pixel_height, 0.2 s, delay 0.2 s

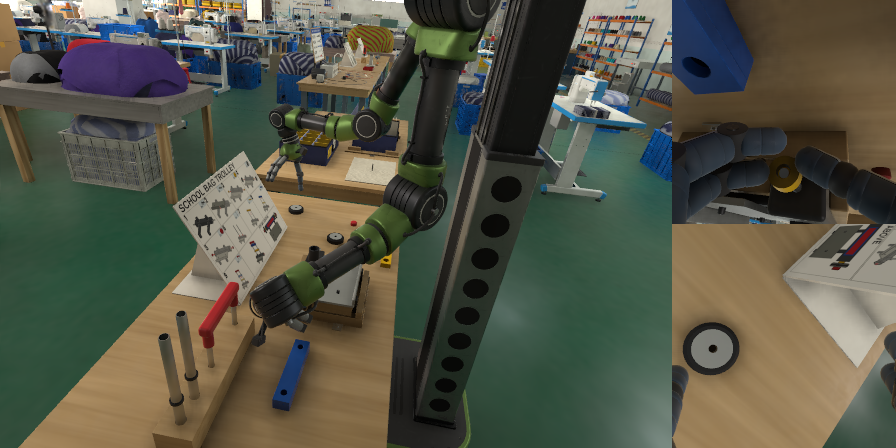R -144 562 1297, -11 84 -53, -69 -45 -57, 126, tips 0 -75 145, 12 74 147, -12 74 146. L -56 639 674, 35 79 50, -86 8 50, 10, tips 0 15 129, 12 -7 130, -12 -16 131. Base. Camera 685, 3 49 87, 100 -7 0

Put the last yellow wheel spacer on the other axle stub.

R285182123500500500500t500500500i500499500m500500500 L293315046490502502499t500499500i500500499m500501499 B500500500
